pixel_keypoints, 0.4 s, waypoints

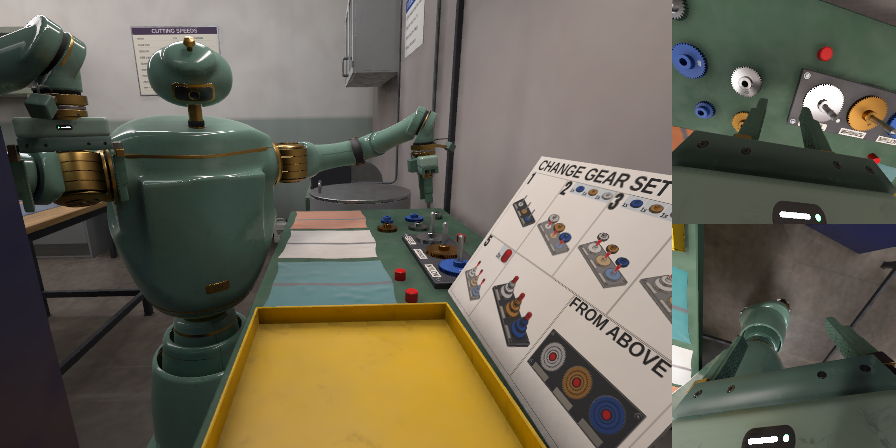R -400 -40 565, 1 97 26, -81 16 -56, 110. L 263 -79 1059, 12 96 26, 4 26 -96, 46. Base. Camera 322, -1 -97 -26

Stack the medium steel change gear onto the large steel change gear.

R228341500291453500190469500 L581411564586472564580466561 B500500500
